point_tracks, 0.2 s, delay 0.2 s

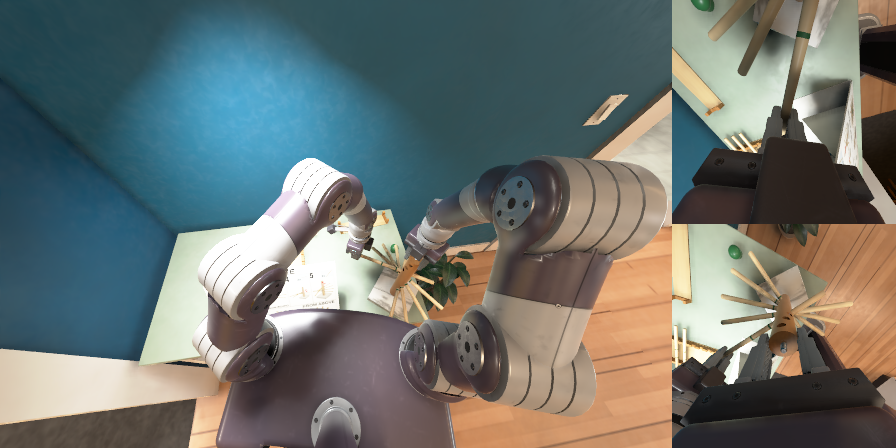R 236 106 666, 0 56 83, 70 59 -41, 37. L 71 106 792, 0 57 82, -40 75 -53, 11. Base. Camera 933, 0 -57 -82
0: (428.1, 238.3, 0.567)
1: (406.4, 252.6, 0.678)
2: (422.5, 265.2, 0.655)
10: (358.1, 235.1, 0.694)
11: (353.6, 256.6, 0.784)
12: (356.6, 249.5, 0.800)
base: (0.000, 0.000, 0.000)

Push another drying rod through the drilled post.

0: (428.1, 238.2, 0.567)
1: (411.7, 256.5, 0.670)
2: (417.3, 261.0, 0.662)
10: (376.2, 241.3, 0.682)
11: (370.2, 261.2, 0.775)
12: (372.1, 256.5, 0.785)
